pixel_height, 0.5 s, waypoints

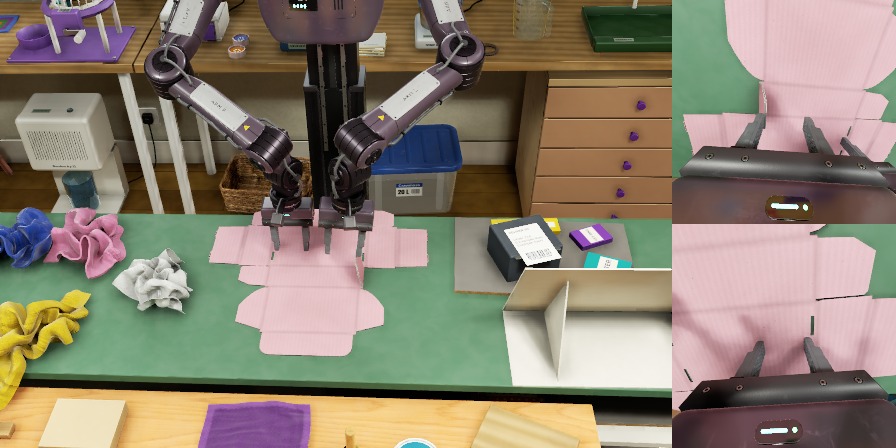R -159 1189 1327, 0 100 0, -100 0 7, 56. L -39 1126 1239, -10 99 0, -99 -10 6, 56. Base. Camera 1203, -3 65 76, 100 5 0

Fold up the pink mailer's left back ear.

R291247003500500500501 L328264029501500508501 B500500500
